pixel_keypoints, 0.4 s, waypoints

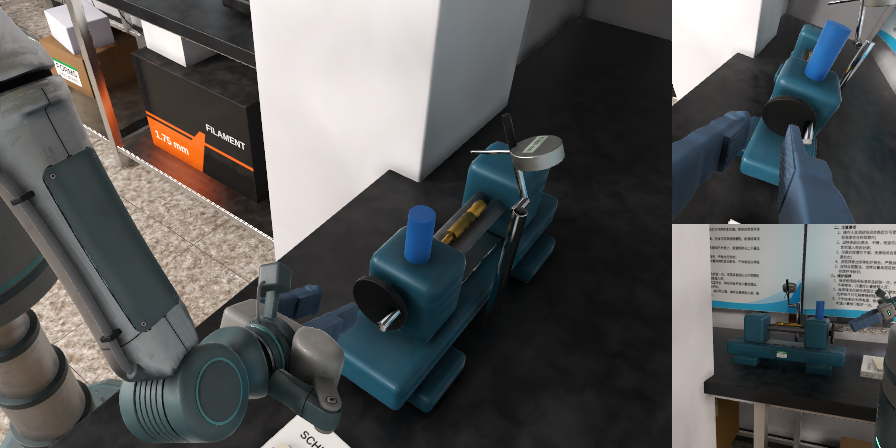R 7 106 679, 51 -11 85, 82 36 -44, 33. Camera 1579, 0 -74 -68

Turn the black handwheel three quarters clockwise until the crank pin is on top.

R466749527521671506558695492
